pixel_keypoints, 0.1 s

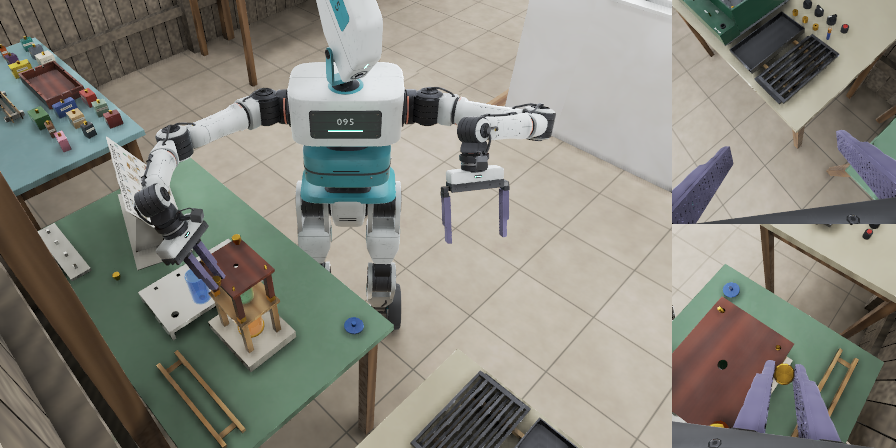R -297 137 1326, 42 73 54, -36 68 -64, 23. L 347 26 1334, 9 96 27, -99 12 -8, 128. Base. Camera 2112, -3 -70 -72

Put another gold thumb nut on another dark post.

R365532498395578493391587503 L637444500 B500500500
